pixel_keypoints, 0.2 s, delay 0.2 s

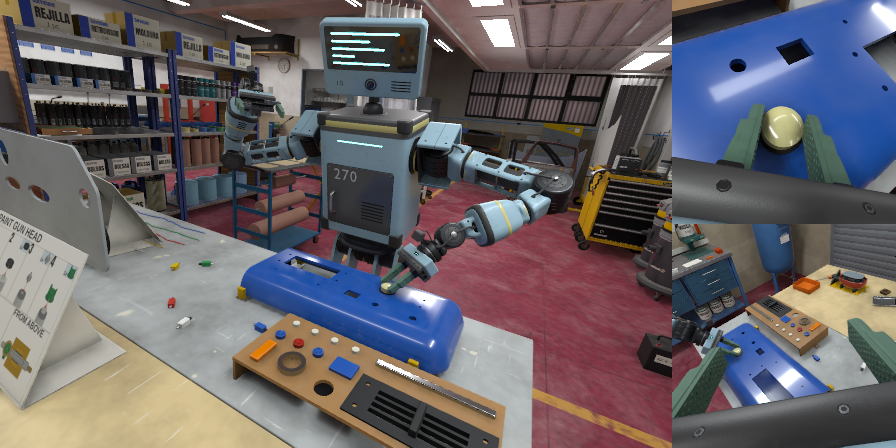R -223 -341 1011, 35 59 -72, -90 2 -43, 110. L 143 161 896, -79 61 -4, -31 -34 89, 36. Base. Camera 479, 8 -94 -33

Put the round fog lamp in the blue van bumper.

R419312500 L586548500546579507558599494 B500500500
